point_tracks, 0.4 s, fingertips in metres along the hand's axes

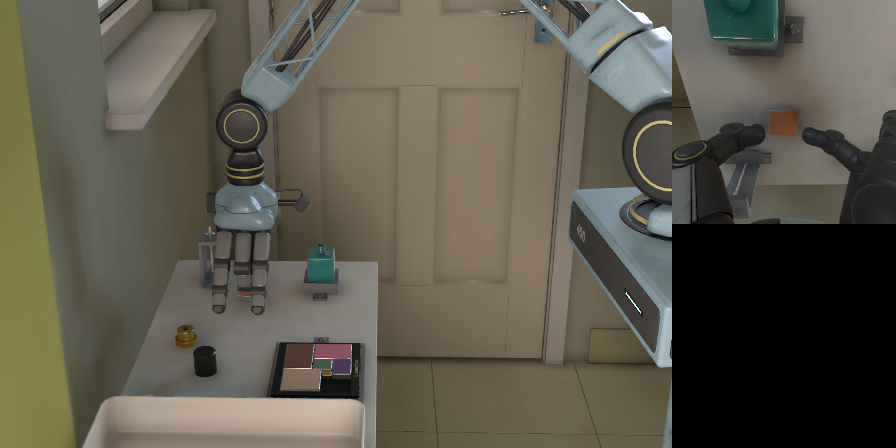R -142 92 1690, 1 93 38, -7 38 -92, 45, tips 0 -35 158, 30 124 157, 0 33 160, -30 125 156. Camera 796, -1 -91 -40
0: (246.3, 211.3, 1.645)
1: (252.2, 270.3, 1.720)
2: (246.6, 286.9, 1.660)
3 thumb: (0.000, -0.035, 0.158)
4 index: (0.030, 0.124, 0.157)
5 middle: (0.000, 0.033, 0.160)
6 ring: (-0.030, 0.125, 0.156)

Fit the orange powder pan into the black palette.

0: (246.8, 223.1, 1.653)
1: (252.7, 281.3, 1.728)
2: (247.0, 298.3, 1.668)
6 ring: (-0.030, 0.125, 0.157)
